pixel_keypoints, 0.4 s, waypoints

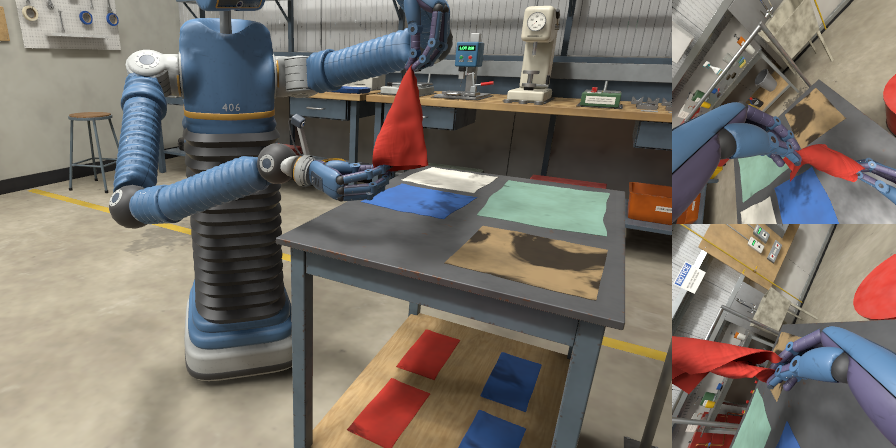R 97 -109 948, 99 -14 7, 15 62 -77, 0, tips 15 34 144, 25 46 143, 6 46 143, -11 42 137. L 146 -300 884, -8 93 36, -88 -24 42, 0, tips 15 -33 144, 23 -48 142, 6 -47 143, -11 -42 138. Camera 1141, 2 -94 -34

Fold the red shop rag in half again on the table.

R472388472529395497531402496t501510499i498493497m500497498r500500500 L596163507580267503590269501t500490499i499504498m500504498r500499500
